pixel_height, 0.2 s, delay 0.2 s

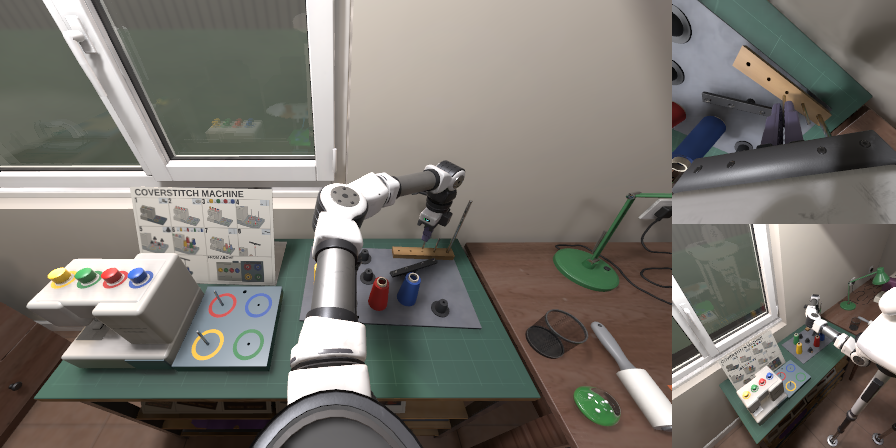R 294 556 560, 0 100 0, 67 0 74, 5. Base. Head 0 42. Camera 659, 0 67 74, 100 0 0

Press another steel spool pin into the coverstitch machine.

R411235146500507499495 B500500500
